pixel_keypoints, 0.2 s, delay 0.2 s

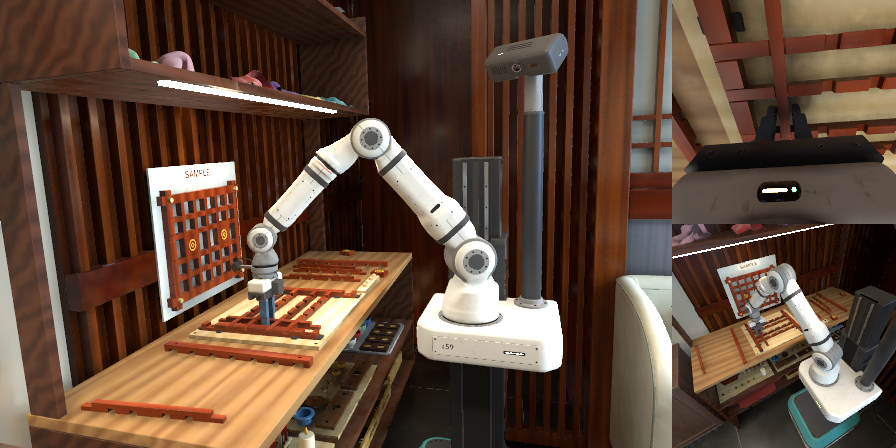R -179 256 1286, 5 99 15, 31 -16 94, 22. Base. Camera 455, -5 -99 -15

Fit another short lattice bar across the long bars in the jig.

R429565499 B500500500
